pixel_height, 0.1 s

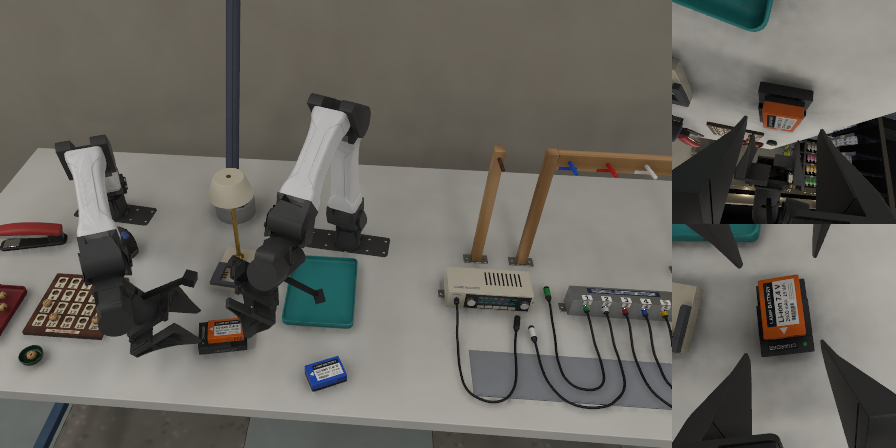R -268 916 763, 53 84 9, 19 -1 -98, 75. L -161 912 774, -65 76 -7, 10 0 -100, 75. Camera 975, 1 65 76, 100 -1 0

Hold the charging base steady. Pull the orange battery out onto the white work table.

R197327047502504499500 L247319059499499501500
